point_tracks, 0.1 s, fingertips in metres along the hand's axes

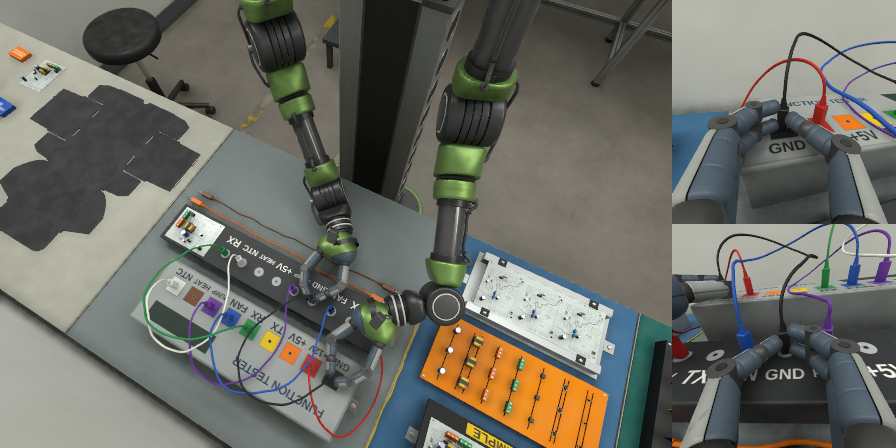R -46 150 750, -43 85 -32, -90 -38 19, 5, tips 0 -10 143, 12 12 146, -12 12 146. L 0 269 638, -65 72 -24, -76 -57 33, 5, tips 0 10 143, 12 -13 147, -12 -12 146. Base. Camera 796, -1 -42 -91
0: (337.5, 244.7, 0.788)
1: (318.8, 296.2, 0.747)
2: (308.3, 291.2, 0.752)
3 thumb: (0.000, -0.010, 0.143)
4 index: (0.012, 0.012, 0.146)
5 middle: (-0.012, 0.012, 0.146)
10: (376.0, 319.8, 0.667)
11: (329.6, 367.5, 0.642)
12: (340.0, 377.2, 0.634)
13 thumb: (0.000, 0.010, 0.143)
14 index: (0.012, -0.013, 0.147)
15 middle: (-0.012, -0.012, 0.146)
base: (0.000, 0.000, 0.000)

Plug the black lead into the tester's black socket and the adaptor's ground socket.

0: (337.0, 244.9, 0.795)
1: (317.6, 295.6, 0.757)
2: (309.3, 291.6, 0.761)
3 thumb: (0.000, 0.014, 0.128)
4 index: (0.012, -0.010, 0.135)
5 middle: (-0.012, -0.010, 0.135)
10: (375.2, 319.8, 0.675)
11: (330.7, 368.0, 0.650)
12: (339.0, 375.7, 0.644)
13 thumb: (0.000, -0.015, 0.128)
14 index: (0.012, 0.010, 0.135)
15 middle: (-0.012, 0.009, 0.135)
